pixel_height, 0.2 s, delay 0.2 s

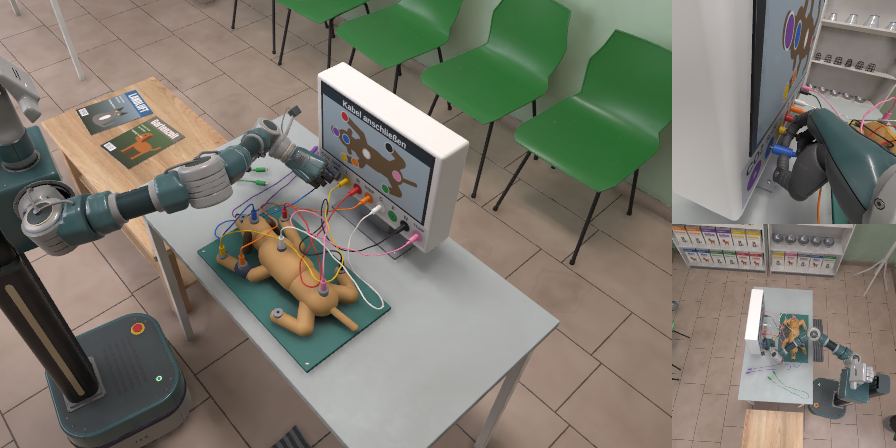R -6 1094 1167, 54 83 16, 64 -28 -71, 2, tips 18 35 105, 21 58 108, 6 45 63, -10 43 55, -22 42 51. Base. Camera 1209, 0 74 67, 100 0 0

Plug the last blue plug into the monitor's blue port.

R331177114500499500499t504521487i503478484m500500500r500500500l500500500 B500500500
